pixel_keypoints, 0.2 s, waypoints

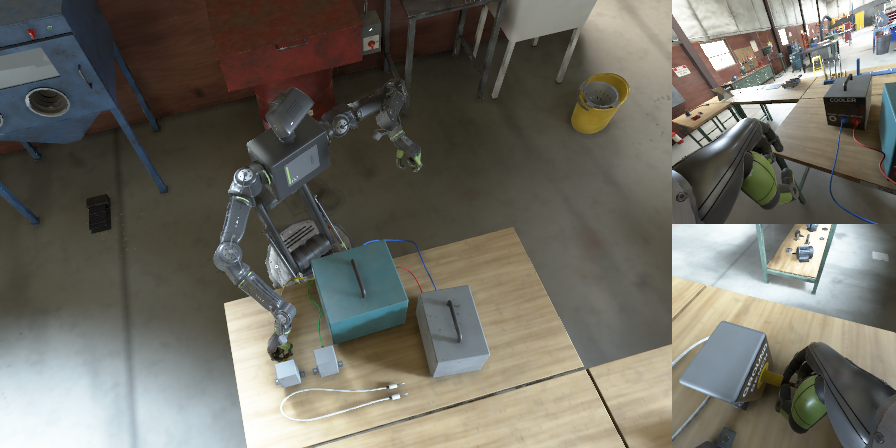R -190 518 2023, 45 74 50, -89 39 22, 0, tips 16 38 104, 19 55 109, 7 45 63, -10 43 55, -22 42 50. L 287 -210 2079, 9 82 57, -81 -27 52, 15, tips 17 -26 107, 17 -68 108, 6 -43 75, -10 -40 67, -21 -39 59. Base. Camera 2040, -6 -50 -86

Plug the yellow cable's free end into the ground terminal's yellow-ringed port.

R435672496453700496449703496t504516491i504480486m500500500r500500501l500500500 L571378500567418500575421500t500500500i500500500m500500500r500500500l500500500 B500500500
